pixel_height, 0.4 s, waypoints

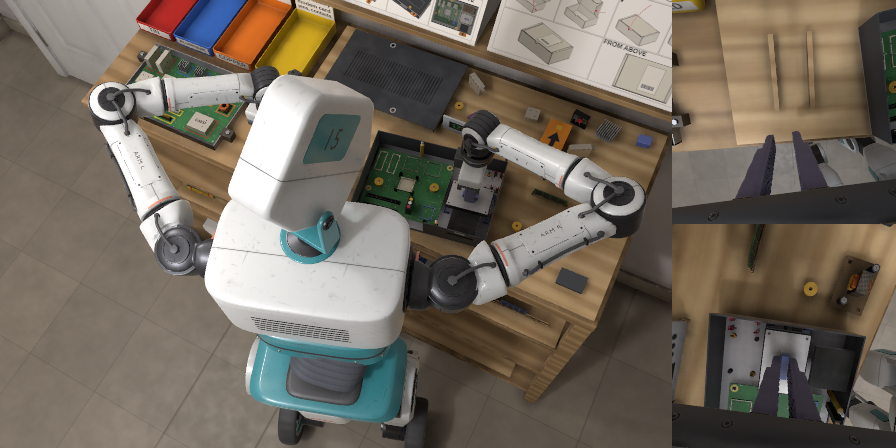R 173 1383 746, 0 100 -1, -34 -1 -94, 11. L -249 1341 855, 0 100 -1, 91 0 -42, 26. Base. Camera 1448, -9 89 44, 100 10 0

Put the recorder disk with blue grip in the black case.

R470194062500500500489 L286153107
